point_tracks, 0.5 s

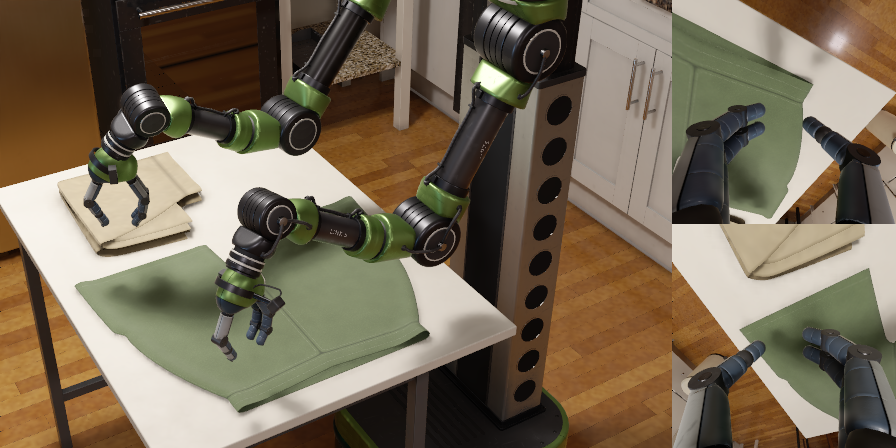R -415 -13 2075, 0 83 56, 98 -11 15, 41, tips 0 -30 146, 12 28 147, -12 28 147. L -154 200 1811, 0 83 56, -63 44 -64, 41, tips 0 30 146, 12 -29 147, -12 -29 147. Base. Camera 1287, 0 -83 -56
0: (111.6, 162.3, 2.008)
1: (102.9, 217.8, 2.070)
2: (135.0, 214.5, 2.080)
3: (0.000, -0.030, 0.146)
4: (0.012, 0.028, 0.147)
5: (-0.012, 0.028, 0.147)
10: (239.0, 285.1, 1.744)
11: (230.2, 351.6, 1.791)
12: (255.3, 333.1, 1.830)
13: (0.000, 0.030, 0.146)
14: (0.012, -0.029, 0.147)
15: (-0.012, -0.029, 0.147)
base: (0.000, 0.000, 0.000)

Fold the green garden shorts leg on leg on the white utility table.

0: (103.0, 182.0, 2.011)
1: (94.4, 236.9, 2.073)
2: (126.7, 233.5, 2.083)
3: (0.000, -0.030, 0.145)
4: (0.012, 0.028, 0.146)
5: (-0.012, 0.028, 0.146)
10: (238.8, 297.2, 1.755)
11: (229.5, 363.0, 1.802)
12: (254.3, 344.9, 1.841)
14: (0.012, -0.028, 0.147)
15: (-0.012, -0.028, 0.147)
